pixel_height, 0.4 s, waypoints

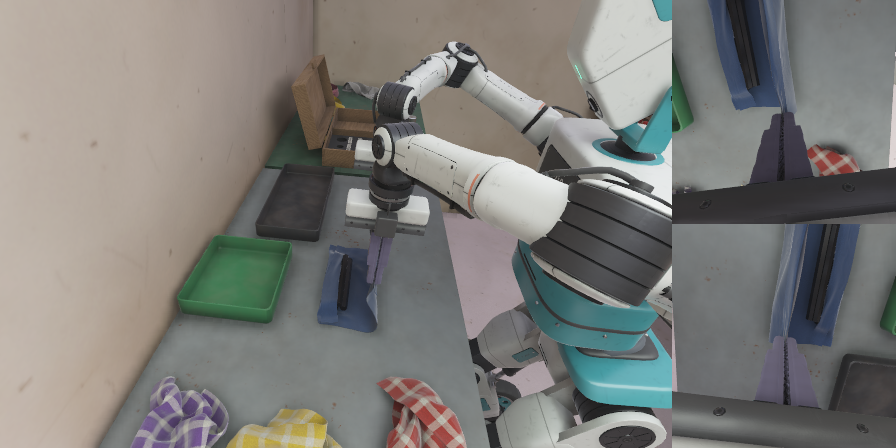R 113 482 713, -4 100 1, -99 -4 11, 3. L 91 481 511, -3 100 1, 99 3 -11, 3. Base. Camera 624, 2 58 81, 100 -4 0

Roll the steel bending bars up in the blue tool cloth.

R350209146501500505502 L342268147501500505502 B500500500
